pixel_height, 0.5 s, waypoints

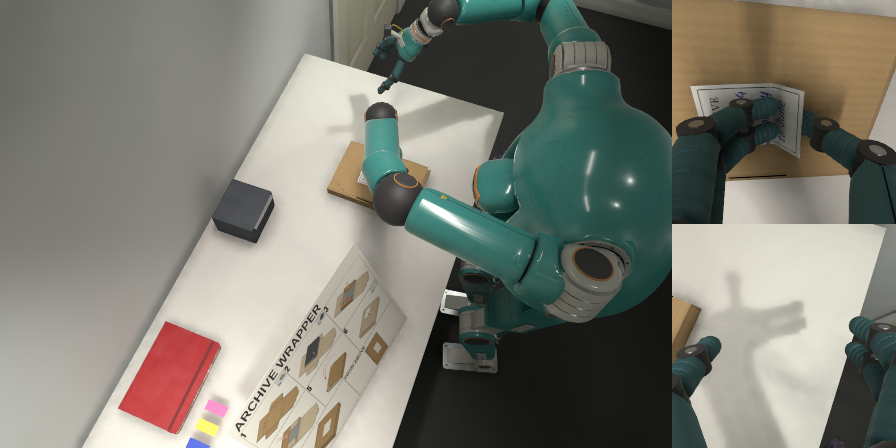R 101 1102 990, -56 83 0, 0 0 100, 105, tips 0 -62 145, 12 60 147, -12 60 147. L 109 1195 718, 11 99 -4, 92 -12 -38, 13, tips 0 18 144, 12 -12 144, -12 -12 144. Base. Camera 1239, -2 90 44, 100 2 0

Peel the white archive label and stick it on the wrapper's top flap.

R380069137500500500501t500500500i500501500m500500500 L388177042500500500540t500513502i500473503m500473503
